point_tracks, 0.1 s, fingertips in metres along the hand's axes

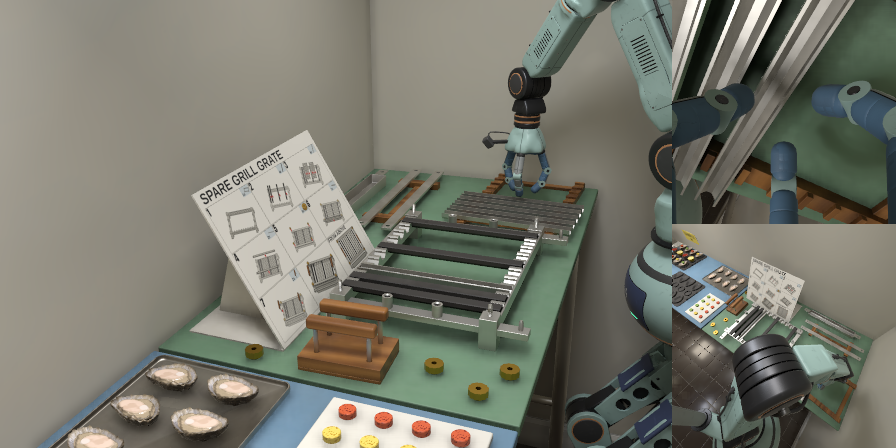R 449 -87 1778, 2 94 33, 47 -30 83, 40, tips 0 -29 146, 24 14 146, -24 14 146. Base. Camera 664, -4 -93 -38
0: (524.9, 137.7, 1.739)
1: (518.5, 190.0, 1.753)
2: (524.9, 183.5, 1.803)
3 thumb: (0.000, -0.029, 0.146)
4 index: (0.024, 0.014, 0.146)
5 middle: (-0.024, 0.014, 0.146)
base: (0.000, 0.000, 0.000)

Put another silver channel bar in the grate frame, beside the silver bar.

0: (524.2, 142.8, 1.744)
1: (518.1, 194.6, 1.761)
2: (523.9, 188.7, 1.805)
3 thumb: (0.000, -0.027, 0.146)
4 index: (0.022, 0.013, 0.146)
5 middle: (-0.022, 0.012, 0.146)
